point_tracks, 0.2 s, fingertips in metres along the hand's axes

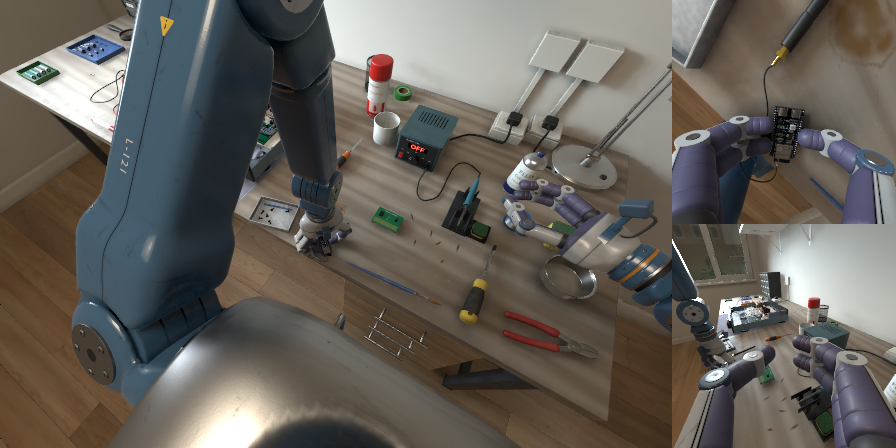R 299 -42 450, -56 -60 57, 82 -49 29, 19, tips 0 -18 145, 12 17 147, -12 18 147. L -29 51 680, 1 51 86, 94 -29 16, 24, tips 0 22 129, 12 -18 130, -12 -19 130. Camera 607, -1 -52 -86
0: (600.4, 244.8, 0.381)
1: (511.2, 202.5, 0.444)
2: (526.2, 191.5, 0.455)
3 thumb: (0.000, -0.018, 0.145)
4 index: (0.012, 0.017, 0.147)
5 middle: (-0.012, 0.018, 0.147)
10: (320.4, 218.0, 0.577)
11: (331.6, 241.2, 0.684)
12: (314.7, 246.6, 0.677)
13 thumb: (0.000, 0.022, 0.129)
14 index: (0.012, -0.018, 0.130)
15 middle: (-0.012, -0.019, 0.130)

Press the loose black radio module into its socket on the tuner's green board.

0: (600.0, 244.3, 0.382)
1: (510.9, 202.3, 0.445)
2: (526.0, 191.2, 0.456)
3 thumb: (0.000, -0.019, 0.145)
4 index: (0.012, 0.018, 0.146)
5 middle: (-0.012, 0.018, 0.146)
10: (320.3, 217.8, 0.578)
11: (328.8, 241.9, 0.683)
12: (317.6, 245.5, 0.679)
13 thumb: (0.000, 0.019, 0.128)
14 index: (0.012, -0.017, 0.130)
15 middle: (-0.012, -0.017, 0.130)
